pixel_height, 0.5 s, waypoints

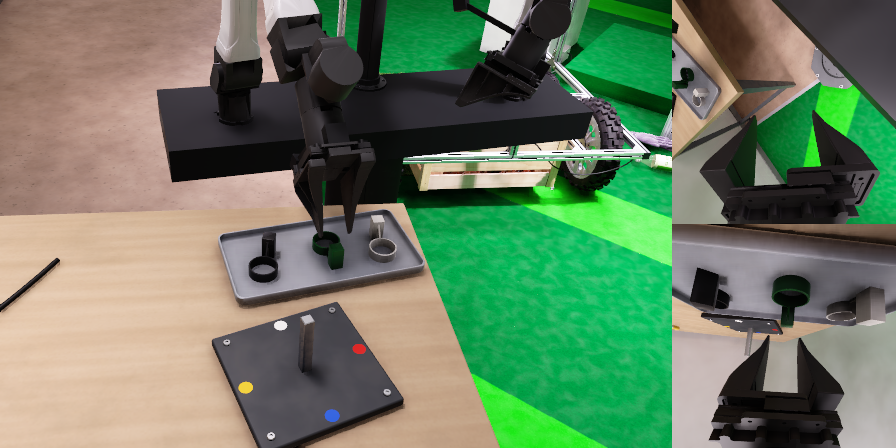R 34 533 694, 23 61 -75, 95 1 30, 38. L 254 476 1000, -38 91 -17, 36 32 88, 75. Camera 597, 4 61 79, 100 -7 0

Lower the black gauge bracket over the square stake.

R294212063507529501499 L464096121
